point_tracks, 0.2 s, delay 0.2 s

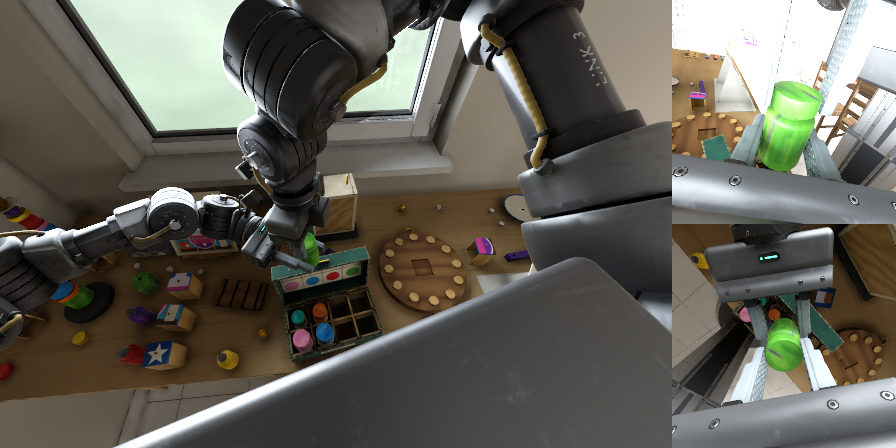R -55 31 435, 1 59 81, 28 -78 56, 38. L -45 64 474, 92 38 -10, -37 75 -55, 41. Base. Head -20 54. Camera 727, 0 -58 -81
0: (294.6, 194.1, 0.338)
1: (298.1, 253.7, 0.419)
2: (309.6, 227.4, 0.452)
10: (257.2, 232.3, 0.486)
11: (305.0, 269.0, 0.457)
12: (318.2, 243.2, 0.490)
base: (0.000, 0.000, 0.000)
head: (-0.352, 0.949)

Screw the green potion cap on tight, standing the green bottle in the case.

0: (295.0, 194.4, 0.338)
1: (301.5, 245.1, 0.429)
2: (305.6, 236.0, 0.441)
10: (257.2, 233.0, 0.486)
11: (303.2, 273.9, 0.451)
12: (320.4, 238.5, 0.497)
head: (-0.350, 0.949)
